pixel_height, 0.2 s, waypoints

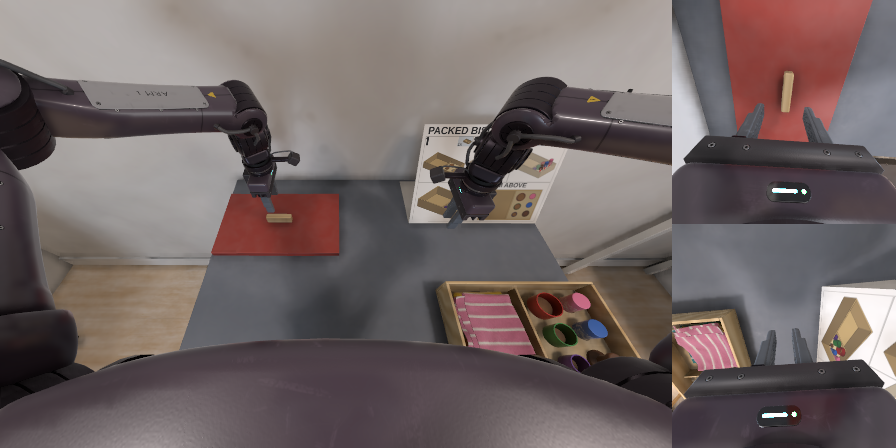R 288 462 323, 0 100 0, 0 0 100, 22. L -187 505 423, 0 100 0, 0 0 -100, 56. Base. Head 0 56. Camera 624, 0 83 56, 100 0 0

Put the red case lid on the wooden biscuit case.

R449218162500500500500 L274204096500500500494 B500500500
